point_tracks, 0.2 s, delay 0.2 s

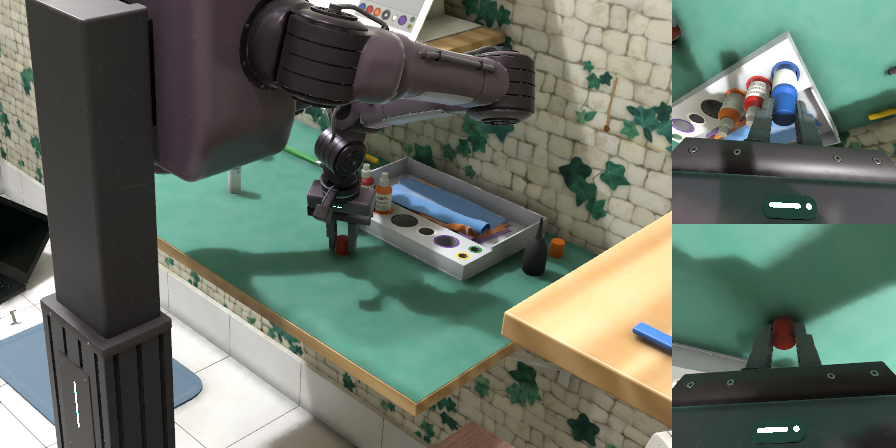R 12 33 1689, 2 73 68, -96 -16 21, 24. L 25 -129 1794, 21 84 50, -17 -48 86, 24. Base. Camera 852, 5 -88 -48
0: (340.4, 190.7, 1.607)
1: (353.7, 243.7, 1.684)
2: (329.9, 239.6, 1.693)
10: (334.7, 97.7, 1.734)
11: (345.9, 150.3, 1.813)
12: (350.1, 159.9, 1.775)
base: (0.000, 0.000, 0.000)

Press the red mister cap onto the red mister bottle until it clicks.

0: (340.3, 190.8, 1.607)
1: (347.2, 242.7, 1.687)
2: (336.3, 240.8, 1.691)
10: (334.3, 100.9, 1.737)
11: (346.7, 155.8, 1.806)
12: (348.7, 160.3, 1.788)
